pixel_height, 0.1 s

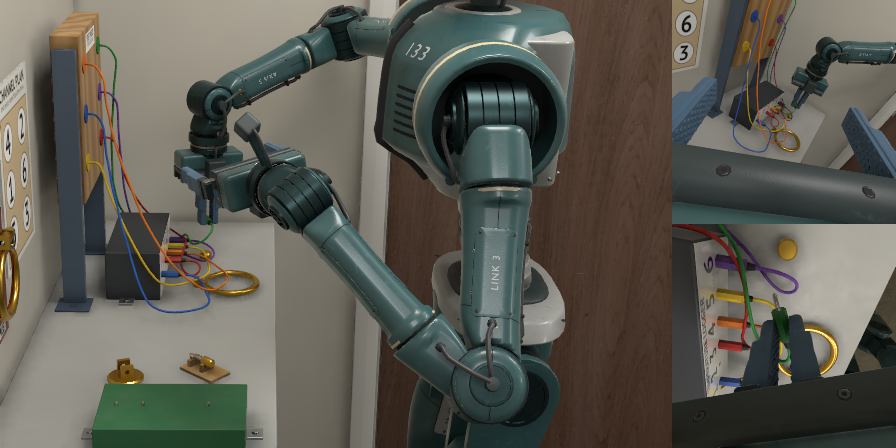R -202 666 1855, -2 100 -1, 90 2 44, 11. L -124 434 1419, -47 7 88, 87 -17 47, 110. Base. Camera 763, 1 34 94, 100 -4 0

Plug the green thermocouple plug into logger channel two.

R200229089500452501489 L230163329
